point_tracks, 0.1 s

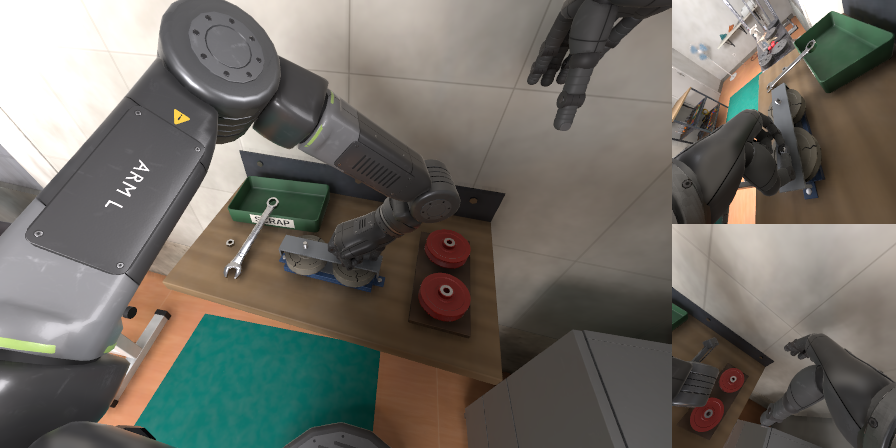R 250 -151 340, 2 68 73, 24 -71 66, 96, tips 15 -12 123, 21 106 124, 4 106 125, -13 107 122, -28 104 102. L 37 72 582, 2 69 73, 100 4 -7, 6, tips 18 -32 106, 18 -61 108, 7 -45 62, -10 -43 56, -22 -42 51. Base. Head 14 46. Camera 1415, -2 -68 -73
0: (622.4, -46.9, 0.252)
1: (563.7, 117.1, 0.302)
2: (539.3, 74.3, 0.378)
3: (0.015, -0.012, 0.123)
4: (0.021, 0.106, 0.124)
5: (0.004, 0.106, 0.125)
6: (-0.013, 0.107, 0.122)
7: (-0.028, 0.104, 0.102)
10: (355.4, 216.8, 0.495)
11: (360.2, 259.4, 0.581)
12: (347.2, 258.8, 0.583)
13: (0.018, -0.032, 0.106)
14: (0.018, -0.061, 0.108)
15: (0.007, -0.045, 0.062)
16: (-0.010, -0.043, 0.056)
17: (-0.022, -0.042, 0.051)
base: (0.000, 0.000, 0.000)
head: (0.245, 0.802)

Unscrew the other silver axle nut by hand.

0: (621.9, -46.6, 0.252)
1: (563.4, 117.2, 0.302)
2: (539.1, 74.4, 0.378)
10: (355.5, 216.3, 0.494)
11: (360.9, 259.5, 0.579)
12: (346.6, 258.2, 0.582)
13: (0.018, -0.029, 0.106)
14: (0.018, -0.063, 0.108)
15: (0.007, -0.044, 0.063)
17: (-0.021, -0.042, 0.051)
